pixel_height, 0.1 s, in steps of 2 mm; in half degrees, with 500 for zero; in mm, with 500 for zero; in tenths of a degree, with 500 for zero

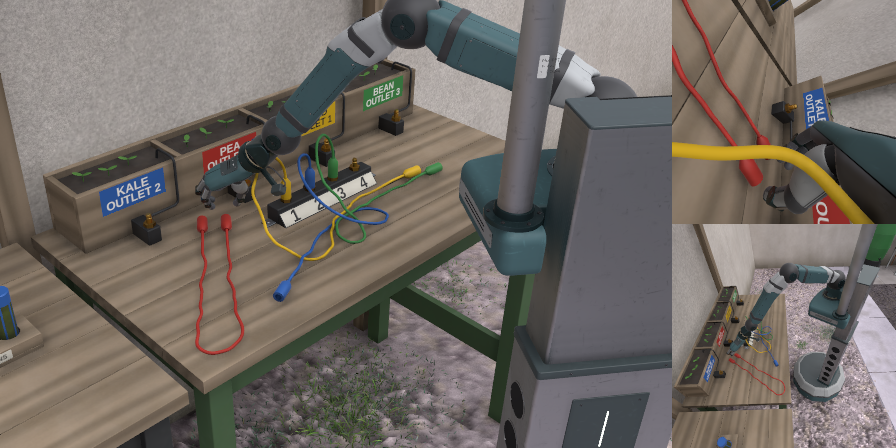R -224 874 1470, -8 89 45, -99 -3 -13, 36, tips 15 21 124, 21 73 125, 4 72 125. Base. Camera 1783, 1 53 85, 100 -1 0

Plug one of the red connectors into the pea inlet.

R226209448499500500501t500500500i500500500m500500500 B500500500
